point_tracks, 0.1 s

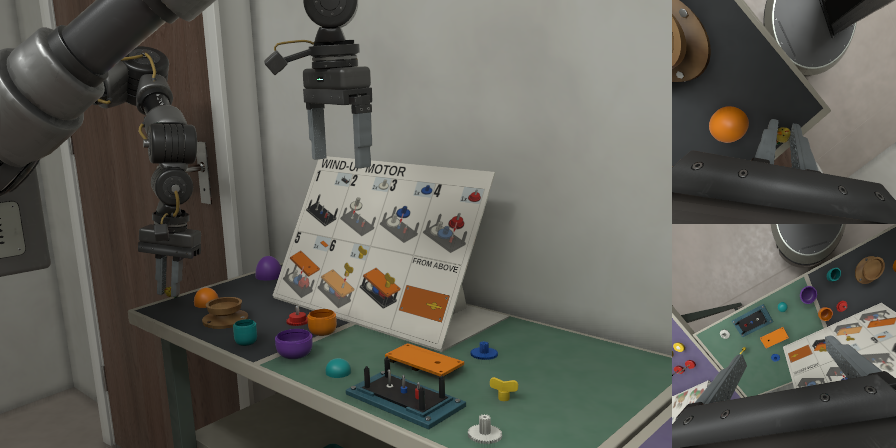R 5 -98 1018, 5 97 23, -51 -17 84, 110. L -330 128 1416, -8 98 20, -98 -12 18, 18. Camera 1271, -6 -97 -23
0: (334.1, 67.2, 0.990)
1: (363.7, 158.2, 0.964)
2: (316.5, 149.7, 1.073)
10: (169.4, 228.4, 1.391)
11: (158.5, 286.5, 1.419)
12: (176.6, 289.1, 1.412)

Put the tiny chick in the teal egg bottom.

0: (334.2, 67.3, 0.990)
1: (363.8, 158.3, 0.963)
2: (316.5, 149.8, 1.073)
10: (172.6, 227.6, 1.403)
11: (158.4, 287.0, 1.413)
12: (175.5, 289.1, 1.411)
